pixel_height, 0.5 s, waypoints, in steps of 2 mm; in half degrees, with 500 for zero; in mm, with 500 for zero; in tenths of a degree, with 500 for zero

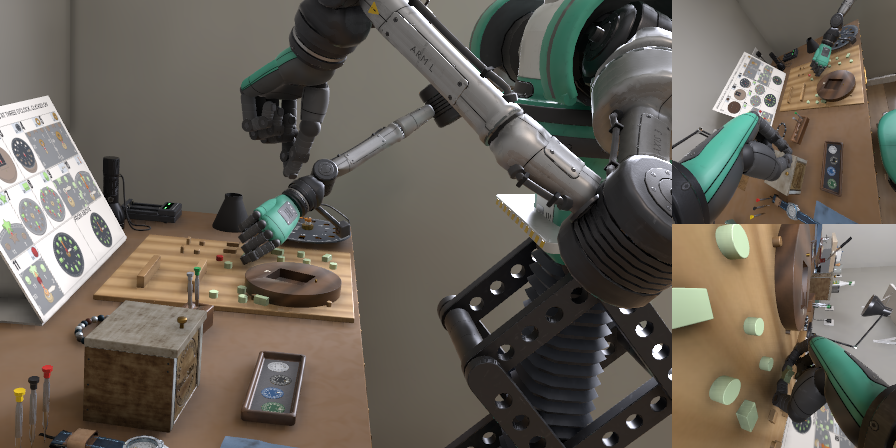R -135 411 1246, -74 67 1, -2 -1 -100, 4, tips 18 33 106, 19 59 108, 7 45 63, -10 42 56, -22 42 51. L -37 145 777, 0 100 0, 59 0 -81, 0, tips 14 -41 123, 18 -52 126, 6 -44 68, -10 -42 60, -21 -40 54. Base. Camera 1206, 2 26 97, 100 -10 0

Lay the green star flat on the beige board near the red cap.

R239258397500500500496t500505497i502491495m500500500r500500500l500500500 L289165531t501497499i501503500m500500499r500500500l500500500 B500500500
